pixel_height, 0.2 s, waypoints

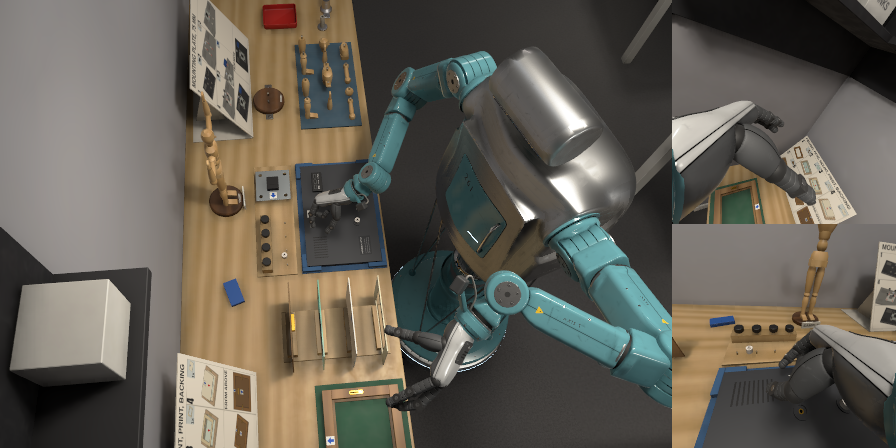R -5 1521 745, -22 82 -53, -92 0 39, 16, tips 16 25 125, 15 69 126, 6 44 71. L 119 982 224, -87 49 4, -1 -11 99, 96, tips 15 12 123, 21 -106 124, 4 -106 125. Base. Camera 1591, 2 90 44, 100 -3 0

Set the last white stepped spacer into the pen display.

R304232064499502501501t500499500i500500500m500500502 L392365608500500500500 B500500500
